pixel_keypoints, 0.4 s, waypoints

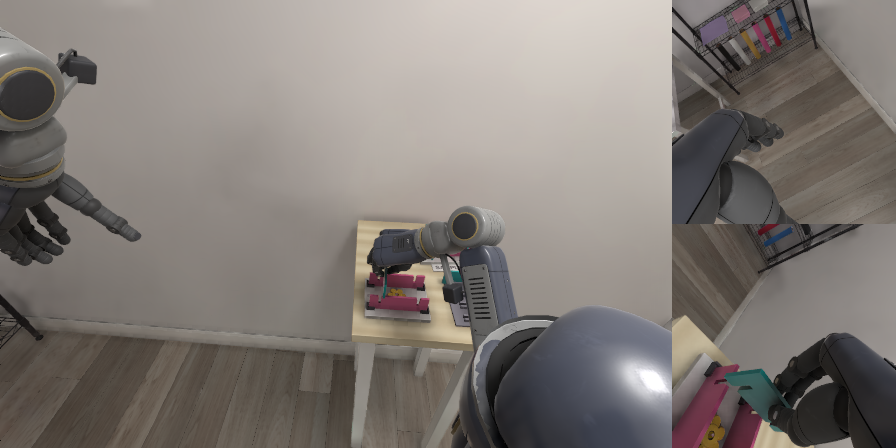R 109 100 689, 0 45 89, -99 -11 5, 0, tips 15 39 124, 23 54 125, 6 54 125, -10 42 56, -22 42 51. L -322 18 419, 22 64 74, 97 -9 -21, 96, tips 15 12 123, 21 -106 124, 4 -106 125, -13 -107 122, -28 -104 102. Base. Camera 608, 0 -79 -62

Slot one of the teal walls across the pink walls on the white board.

R554539506549570505540568504t502519493i498490496m500491496r499499501l500500500 L168415500294513500224524500 B500500500
